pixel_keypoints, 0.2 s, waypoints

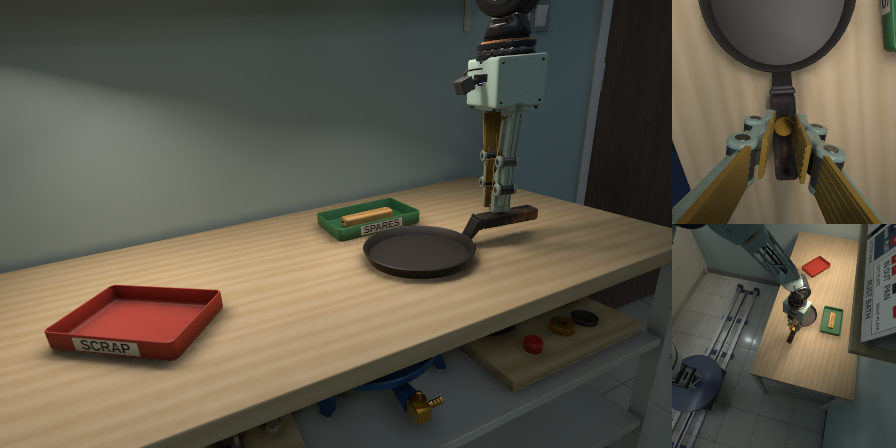R 297 -51 729, 8 94 35, -8 -34 94, 22. Camera 1115, -8 -94 -34

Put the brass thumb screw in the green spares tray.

R662357499666459507652452491
